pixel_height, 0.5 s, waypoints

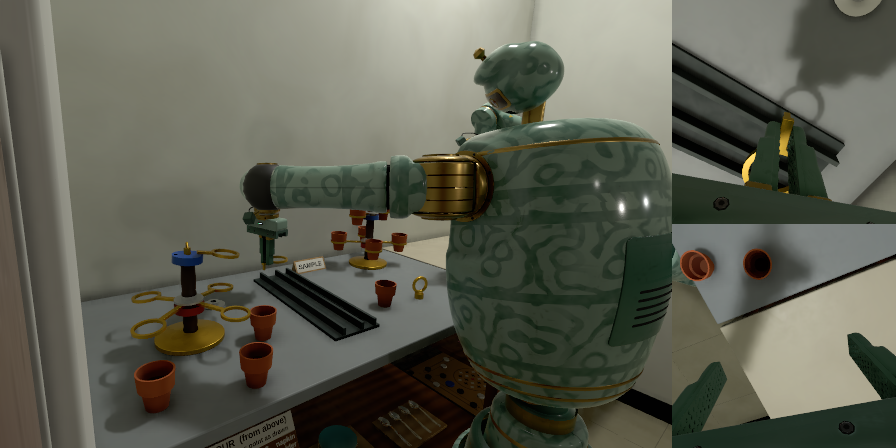R 466 91 1202, 0 100 1, -50 -1 87, 110. L -179 306 987, 0 100 2, -82 -1 57, 9. Base. Camera 408, 1 20 98, 100 -4 0

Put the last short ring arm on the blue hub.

R478183317 L244240164499426500491 B500500500
